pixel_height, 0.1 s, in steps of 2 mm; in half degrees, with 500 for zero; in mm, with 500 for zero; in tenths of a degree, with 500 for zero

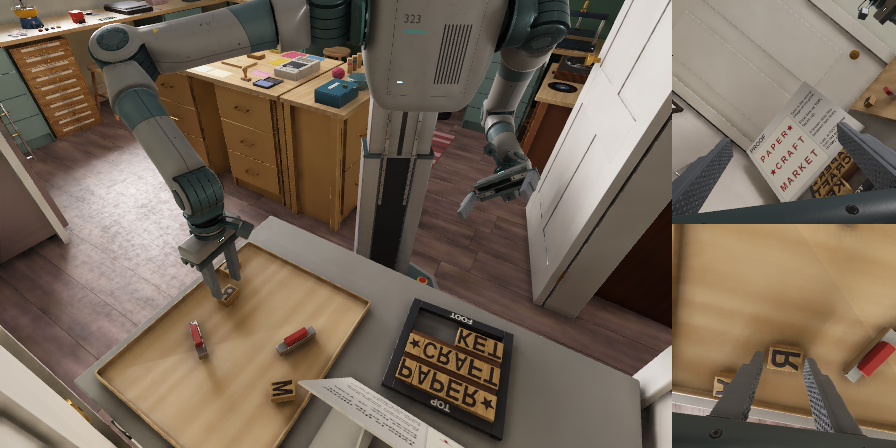R -236 633 508, 0 100 0, -48 0 -88, 49. L 350 471 608, -54 -15 -83, -67 67 32, 128. Base. Camera 1530, 1 66 75, 100 -2 0

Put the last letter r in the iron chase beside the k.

R223283449500500501500 L491204530500500500500 B500500500
